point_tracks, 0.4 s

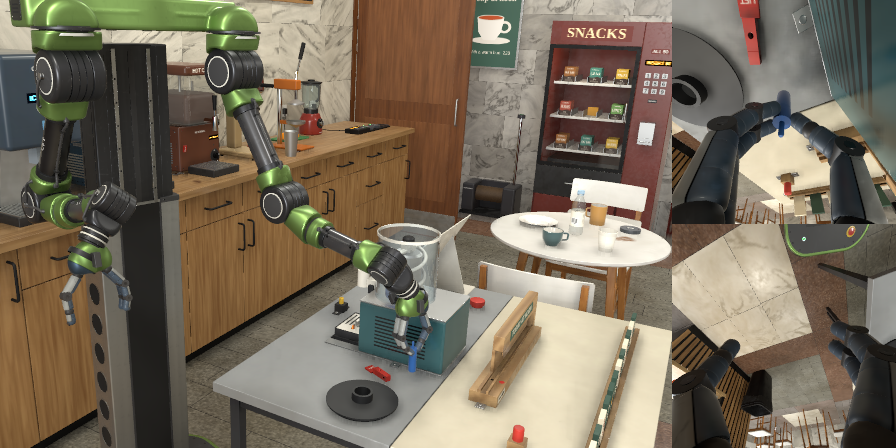R -514 187 1388, 10 98 16, 73 -18 66, 100, tips 0 -59 145, 12 58 147, -12 58 146. L 196 313 1627, 4 98 17, 87 -12 48, 11, tips 0 15 144, 12 -12 146, -12 -14 146. Base. Camera 1623, 3 -96 -29
0: (88.4, 255.5, 1.368)
1: (69.5, 317.2, 1.349)
2: (123.6, 302.2, 1.427)
3: (0.000, -0.059, 0.145)
4: (0.012, 0.058, 0.147)
5: (-0.012, 0.058, 0.146)
10: (411.1, 300.9, 1.606)
11: (417.1, 345.2, 1.634)
12: (407.3, 347.8, 1.619)
13: (0.000, 0.015, 0.144)
14: (0.012, -0.012, 0.146)
15: (-0.012, -0.014, 0.146)
base: (0.000, 0.000, 0.000)

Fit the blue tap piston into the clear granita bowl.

0: (88.3, 255.4, 1.369)
1: (69.4, 317.1, 1.349)
2: (123.5, 302.1, 1.428)
10: (381.3, 267.1, 1.630)
11: (385.9, 311.6, 1.657)
12: (379.8, 313.2, 1.646)
13: (0.000, 0.004, 0.140)
14: (0.012, -0.004, 0.143)
15: (-0.012, -0.006, 0.143)
